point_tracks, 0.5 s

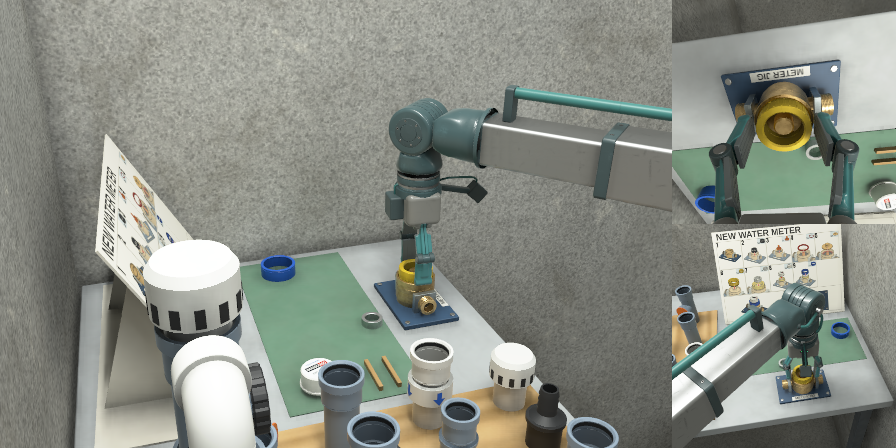R 125 67 1122, 2 91 42, 20 40 -89, 60. Camera 594, -1 -91 -42
0: (416.9, 194.8, 1.072)
1: (407.4, 254.4, 1.158)
2: (422.9, 277.7, 1.086)

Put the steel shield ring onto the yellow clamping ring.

0: (412.9, 177.7, 1.054)
1: (403.9, 241.6, 1.133)
2: (418.6, 259.8, 1.076)
